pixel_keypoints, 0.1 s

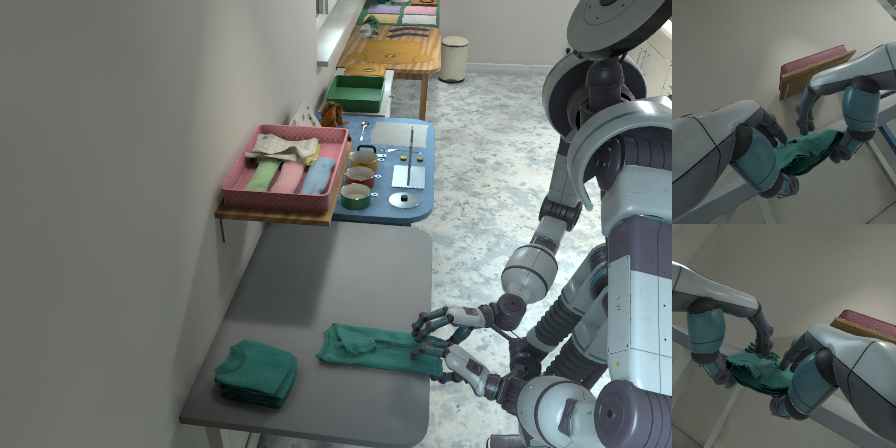R 252 326 1569, -76 63 15, -61 -62 -49, 56, tips 22 21 153, 30 94 154, 6 99 154. L 241 369 1502, -66 26 70, 57 78 25, 64, tips 22 -16 153, 30 -98 154, 6 -101 154. Base. Camera 1892, -1 -83 -56

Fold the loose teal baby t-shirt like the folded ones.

R627635498595679492589670505t502529494i500482497m500488498 L630701498600722498585691499t500501500i500502500m500504500 B500500500
